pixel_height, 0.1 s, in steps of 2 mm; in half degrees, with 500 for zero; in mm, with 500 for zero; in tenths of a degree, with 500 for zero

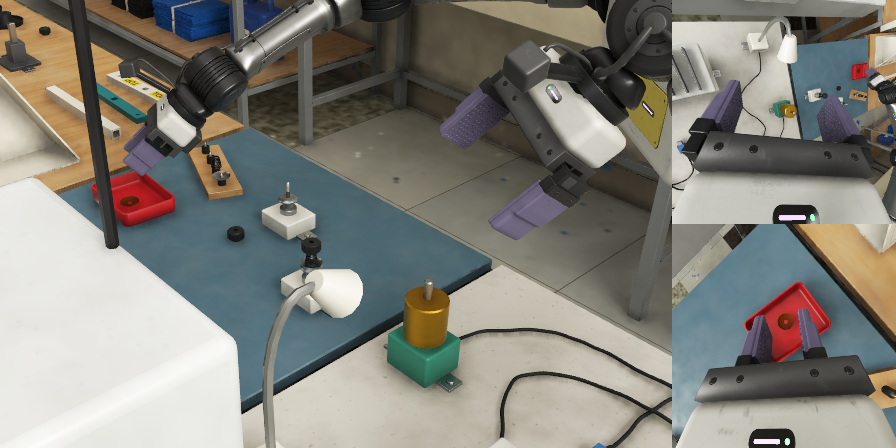R -299 607 1188, -72 68 -13, -18 0 98, 35. L 129 337 634, -68 73 4, -32 -34 89, 94. Base. Camera 1490, 1 52 85, 100 -1 0

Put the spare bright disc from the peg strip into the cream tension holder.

R168148444499500506500 L486173576 B500500500
